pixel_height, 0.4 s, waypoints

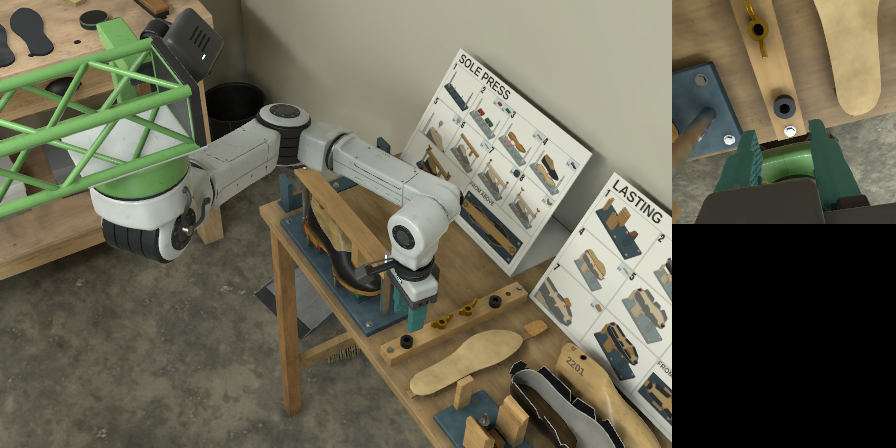R 127 1193 993, 0 100 0, 43 0 -90, 40. Base. Camera 1302, 0 70 72, 100 0 0

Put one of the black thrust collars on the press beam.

R406338040500490499500 B500500500
